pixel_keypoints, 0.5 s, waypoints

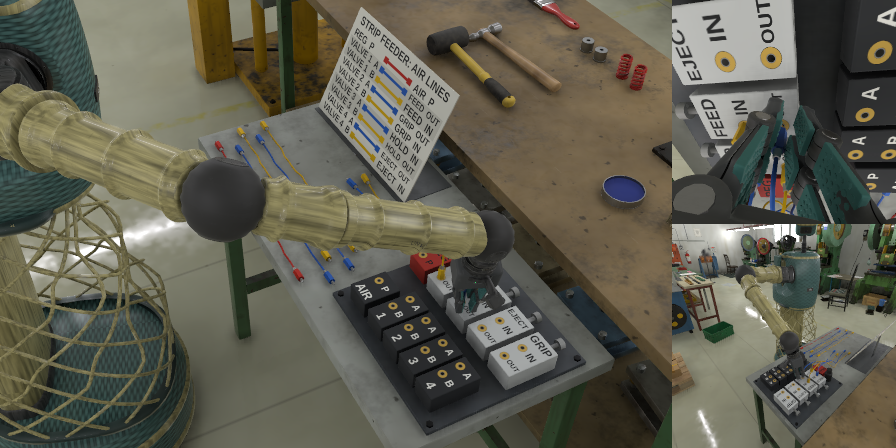R 244 138 1633, -3 51 86, -100 5 -7, 14. Base. Camera 2052, 0 -73 -69

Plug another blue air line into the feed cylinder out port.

R637571506632615505622615505 B500500500
